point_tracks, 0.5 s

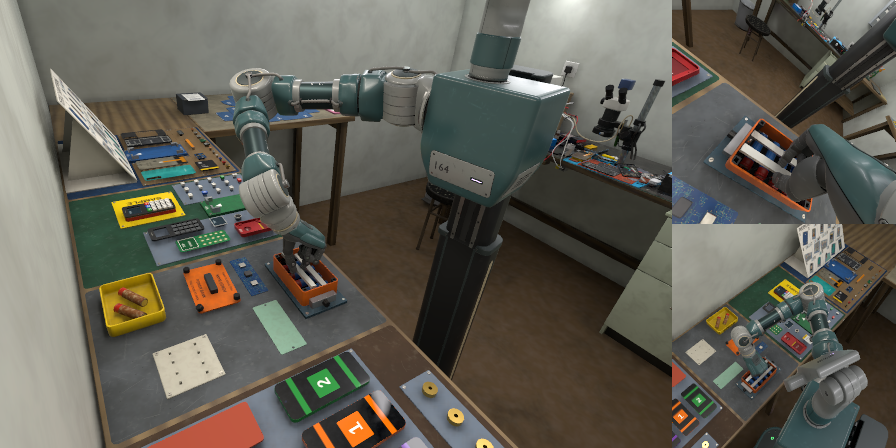R -82 93 867, -16 87 47, 82 -14 55, 1, tips 16 36 124, 16 57 125, 7 45 63, -10 43 56, -22 41 51. Base. Camera 591, 8 -85 -52
0: (304.8, 217.7, 0.811)
1: (293.7, 266.6, 0.861)
2: (301.8, 264.7, 0.872)
3: (0.016, 0.036, 0.124)
4: (0.016, 0.057, 0.125)
5: (0.007, 0.045, 0.063)
6: (-0.010, 0.043, 0.056)
7: (-0.022, 0.041, 0.051)
base: (0.000, 0.000, 0.000)

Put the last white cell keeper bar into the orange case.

0: (307.7, 222.1, 0.811)
1: (295.3, 269.2, 0.865)
2: (303.3, 267.6, 0.876)
3: (0.018, 0.050, 0.120)
4: (0.018, 0.045, 0.121)
5: (0.006, 0.045, 0.063)
7: (-0.021, 0.041, 0.051)
